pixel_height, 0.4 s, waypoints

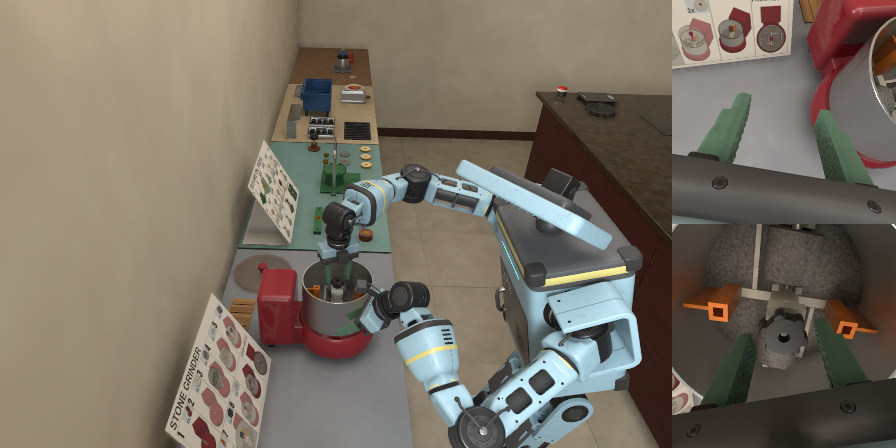R 26 961 1158, 0 100 -2, 93 0 36, 50. L 48 914 920, -66 70 29, 40 0 91, 54. Base. Camera 1197, 1 56 83, 100 -2 0

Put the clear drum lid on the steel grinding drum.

R334267262515467514500 L346322284 B500500500
